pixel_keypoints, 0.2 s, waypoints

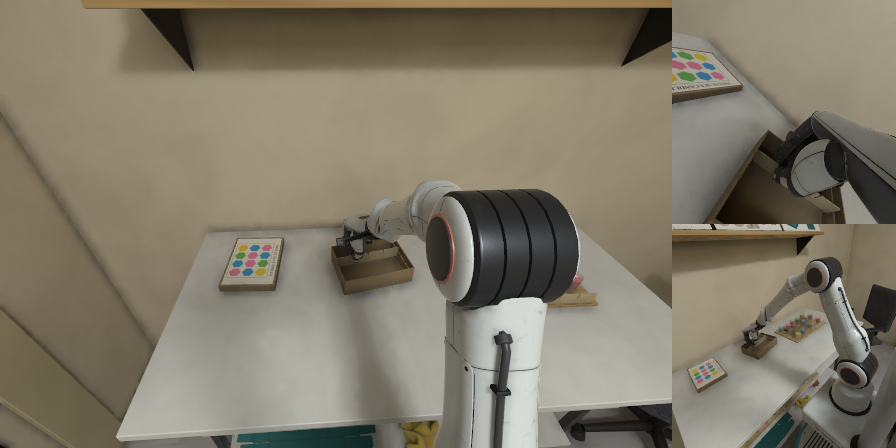R 59 98 945, -2 74 67, -29 -65 71, 0, tips 21 58 176, 34 77 177, 9 76 177, -15 61 79, -31 59 72. Base. Camera 699, 0 -80 -60

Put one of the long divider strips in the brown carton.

R520507507519552506517545506t501508498i498496499m499497499r500500500l501500500 B500500500
